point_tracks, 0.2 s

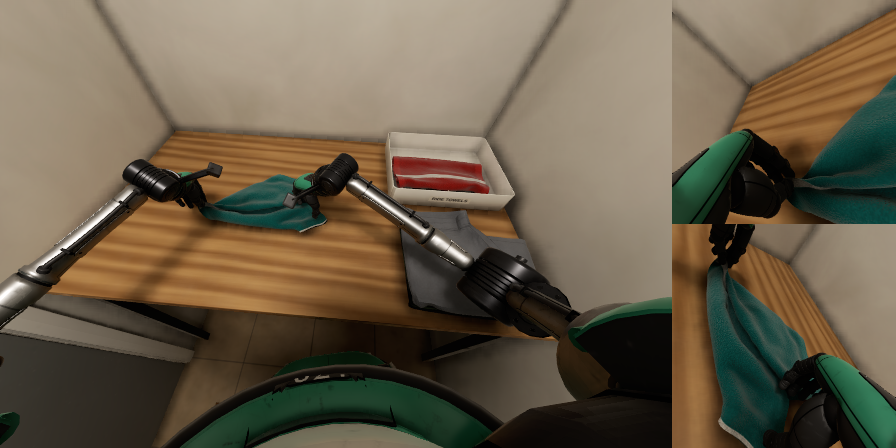R -78 -47 629, -4 57 82, -62 -66 42, 50, tips 15 15 124, 21 80 126, 4 80 126, -13 81 122, -28 83 109. L -374 -58 623, -5 54 84, 43 77 -47, 0, tips 15 -46 122, 21 -58 126, 5 -55 125, -13 -50 121, -28 -52 109. Base. Head -7 49. Camera 526, 1 -59 -81
0: (303.8, 174.5, 0.530)
1: (314.4, 214.3, 0.614)
2: (300.2, 198.6, 0.644)
3: (0.015, 0.015, 0.124)
4: (0.021, 0.080, 0.126)
5: (0.004, 0.080, 0.126)
6: (-0.013, 0.081, 0.122)
7: (-0.028, 0.083, 0.109)
10: (177.2, 170.5, 0.523)
11: (201.0, 204.9, 0.618)
12: (199.9, 199.7, 0.628)
13: (0.015, -0.046, 0.122)
14: (0.021, -0.058, 0.126)
15: (0.005, -0.055, 0.125)
16: (-0.013, -0.050, 0.121)
17: (-0.028, -0.052, 0.109)
base: (0.000, 0.000, 0.000)
head: (-0.119, 0.852)

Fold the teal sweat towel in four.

0: (303.4, 176.6, 0.539)
1: (314.1, 215.7, 0.623)
2: (299.8, 199.8, 0.654)
3: (0.015, 0.013, 0.124)
6: (-0.013, 0.082, 0.122)
10: (177.2, 170.4, 0.523)
11: (201.0, 204.9, 0.619)
12: (199.9, 199.7, 0.628)
13: (0.020, -0.077, 0.102)
14: (0.020, -0.034, 0.114)
15: (0.005, -0.044, 0.120)
